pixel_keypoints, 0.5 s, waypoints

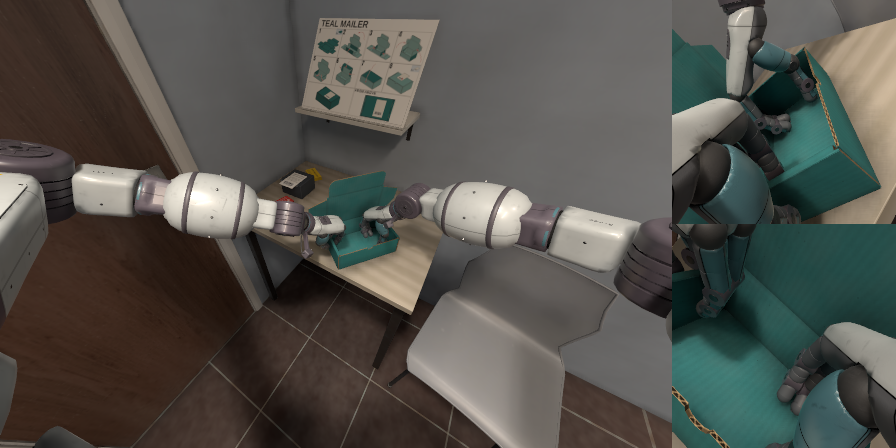R 141 53 844, 2 76 65, -61 -51 61, 43, tips 21 26 153, 29 91 154, 7 86 154. L -16 67 794, 1 54 84, -84 46 -28, 5, tips 20 -39 152, 24 -75 154, 9 -54 83. Base. Head 18 44. Camera 1424, 0 -72 -69

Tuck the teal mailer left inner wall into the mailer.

R533481537541530495530518520t501499501i501501501m497511501 L494497501490528498500519504t501511501i498488501m500500510 B500500500
